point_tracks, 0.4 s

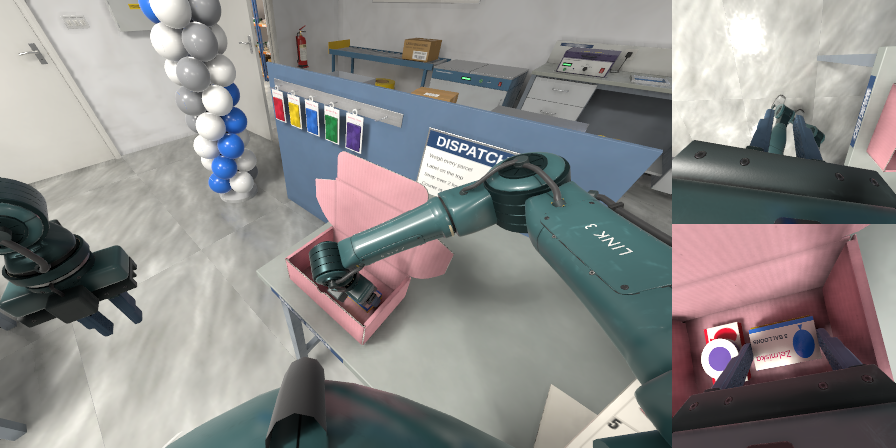R 57 158 605, 34 43 84, 71 46 -53, 87. L -331 148 384, 0 75 66, 86 -34 39, 28. Base. Head -6 42. Camera 1359, 0 -74 -67
0: (343.5, 275.5, 0.505)
1: (342.6, 275.5, 0.634)
2: (376.5, 302.3, 0.577)
10: (63.2, 270.6, 0.305)
11: (137.4, 311.9, 0.393)
12: (100.5, 327.1, 0.375)
base: (0.000, 0.000, 0.000)
head: (-0.106, 0.734)

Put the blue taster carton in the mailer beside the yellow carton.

0: (343.7, 276.0, 0.505)
1: (340.9, 274.7, 0.637)
2: (378.6, 303.9, 0.575)
10: (63.3, 270.5, 0.305)
11: (137.4, 311.9, 0.394)
12: (100.5, 327.1, 0.375)
